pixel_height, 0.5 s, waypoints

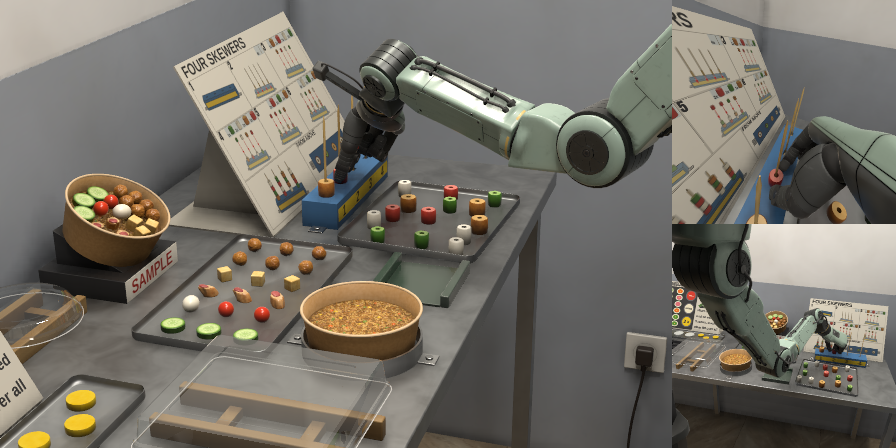R 3 601 1721, -40 91 14, 34 0 94, 14, tips 19 33 148, 21 77 150, 9 54 76, -14 52 67. Base. Camera 672, -1 38 93, 100 2 0

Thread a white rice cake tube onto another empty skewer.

R382175079500504500501t500499500i499503500m499499512r500497510
